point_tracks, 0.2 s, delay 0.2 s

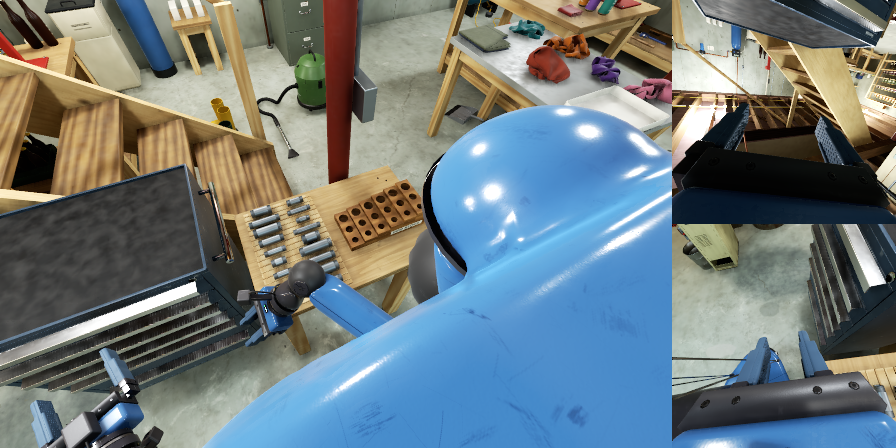R -202 252 663, -64 64 43, -42 -76 50, 41. L -427 260 466, -73 -54 42, -68 61 -41, 94. Base. Head -42 56. Camera 1705, 0 -55 -83
0: (277.6, 303.8, 0.612)
1: (252.9, 342.6, 0.648)
2: (246.0, 318.1, 0.678)
10: (104.8, 443.6, 0.415)
11: (38.6, 410.6, 0.442)
12: (111.5, 353.1, 0.489)
base: (0.000, 0.000, 0.000)
head: (-0.730, 0.985)

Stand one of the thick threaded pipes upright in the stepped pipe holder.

0: (278.0, 303.3, 0.613)
1: (253.2, 342.1, 0.648)
2: (246.4, 317.6, 0.679)
10: (105.6, 442.5, 0.416)
11: (39.4, 409.7, 0.443)
12: (112.2, 352.3, 0.489)
base: (0.031, -0.104, -0.012)
